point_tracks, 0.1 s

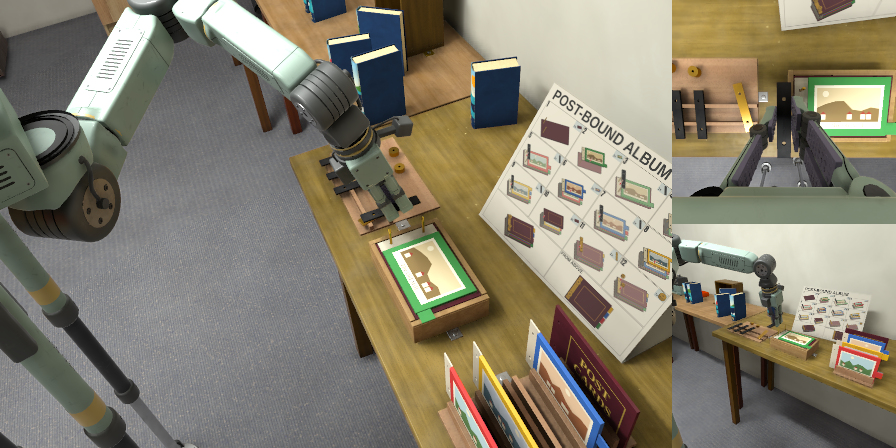R 92 -36 1008, 44 54 71, 31 65 -69, 18. Camera 817, -15 -69 -71
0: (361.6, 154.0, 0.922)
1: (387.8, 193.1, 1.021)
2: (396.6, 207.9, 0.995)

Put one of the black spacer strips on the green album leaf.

0: (362.9, 156.2, 0.920)
1: (391.2, 198.7, 1.013)
2: (395.9, 206.5, 0.999)
